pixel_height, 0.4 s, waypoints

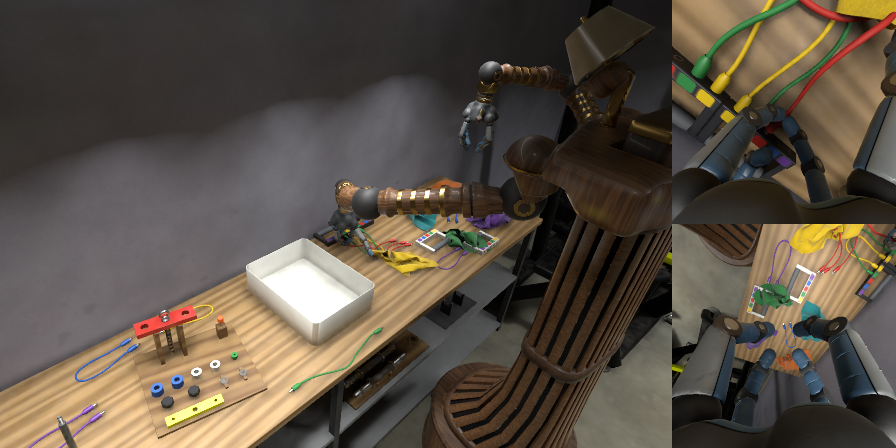R 582 683 1676, 0 100 0, -41 0 91, 44, tips 0 -32 178, 31 0 179, 0 31 178, -32 0 179. L 105 1150 1642, 9 99 9, 70 0 -71, 162, tips 0 147 155, 11 0 180, 0 -34 132, -8 1 177. Base. Camera 1170, 3 54 84, 100 -5 0

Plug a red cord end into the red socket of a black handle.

R473145487500500500501t500500500i500500500m500500500r500500500 L343239024500501500500t500501499i484498490m500500501r515497490 B500500500
